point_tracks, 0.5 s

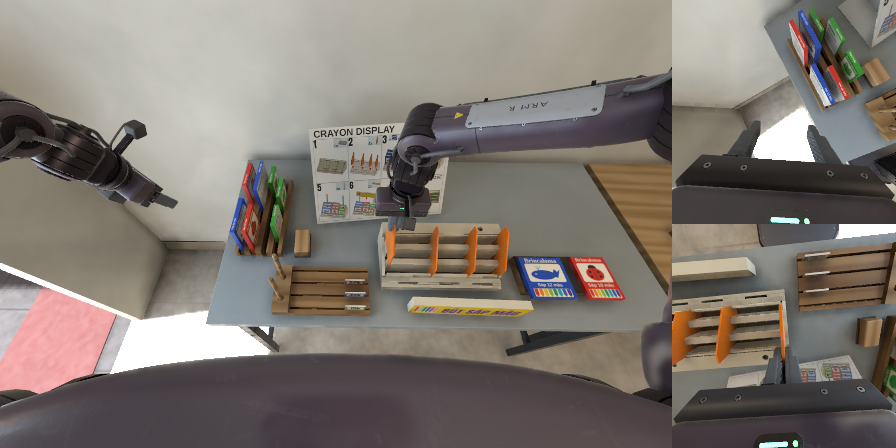R 141 4 673, 0 54 84, -100 -2 1, 3. L -396 -68 611, -1 18 98, 82 56 -10, 66. Base. Head 0 57. Camera 769, 0 -54 -84
0: (403.1, 194.2, 0.572)
1: (397.4, 224.8, 0.673)
2: (387.9, 224.6, 0.673)
10: (114.8, 173.3, 0.492)
11: (171.8, 203.2, 0.606)
12: (142.5, 181.8, 0.615)
base: (0.000, 0.000, 0.000)
head: (0.001, 0.999)

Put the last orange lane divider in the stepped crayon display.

0: (400.5, 201.8, 0.594)
1: (394.8, 230.3, 0.695)
2: (386.8, 230.2, 0.695)
10: (115.0, 173.3, 0.492)
11: (171.9, 203.2, 0.606)
12: (142.6, 181.8, 0.615)
